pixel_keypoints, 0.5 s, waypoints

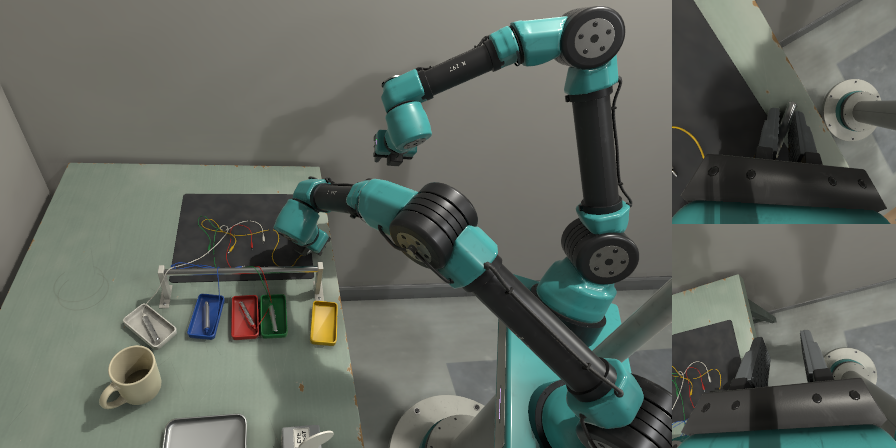R 131 -178 1127, -13 16 98, 99 5 13, 40. L -55 53 1175, 19 29 94, 83 46 -31, 15. Camera 896, 12 -70 -71

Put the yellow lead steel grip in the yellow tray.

L467504485481525489475520484
